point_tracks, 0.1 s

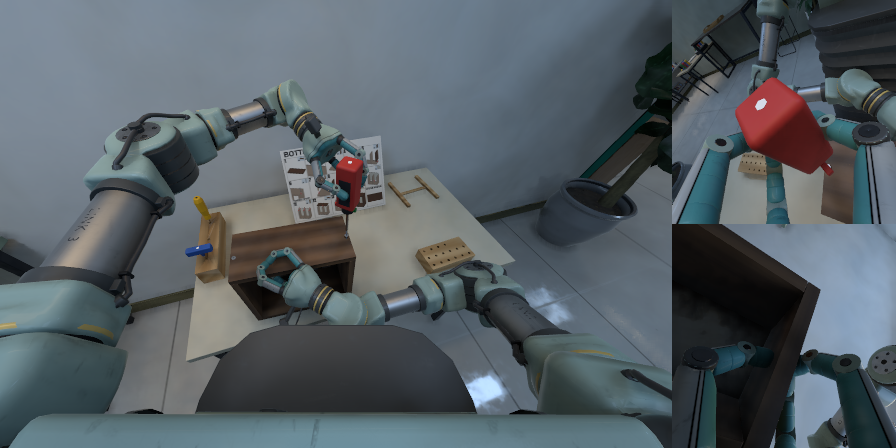R -171 96 535, -86 -39 34, 0 -66 -76, 10, tips 0 -19 132, 3 7 132, -9 8 131. L 40 -79 466, 61 78 -11, -74 51 -44, 31, tips 0 36 146, 4 -17 138, -6 -17 140. Base. Head 0 49. Camera 728, 0 -66 -75
0: (304.2, 287.8, 0.495)
1: (265.1, 266.4, 0.547)
2: (262.1, 259.8, 0.524)
3: (0.000, -0.019, 0.132)
4: (0.003, 0.007, 0.132)
5: (-0.009, 0.008, 0.131)
10: (319.5, 142.3, 0.480)
11: (345.6, 190.5, 0.455)
12: (362.8, 179.7, 0.478)
13: (0.000, 0.036, 0.146)
14: (0.004, -0.017, 0.138)
15: (-0.006, -0.017, 0.140)
base: (0.000, 0.000, 0.000)
head: (0.001, 0.851)

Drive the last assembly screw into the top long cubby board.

0: (304.2, 287.6, 0.495)
1: (265.3, 266.5, 0.548)
2: (262.1, 259.6, 0.524)
3: (-0.001, 0.006, 0.108)
4: (-0.010, -0.018, 0.112)
5: (0.012, -0.007, 0.106)
10: (320.9, 145.5, 0.486)
11: (347.7, 192.5, 0.465)
12: (360.2, 185.0, 0.480)
13: (0.000, -0.006, 0.125)
14: (-0.014, 0.008, 0.118)
15: (0.016, 0.009, 0.117)
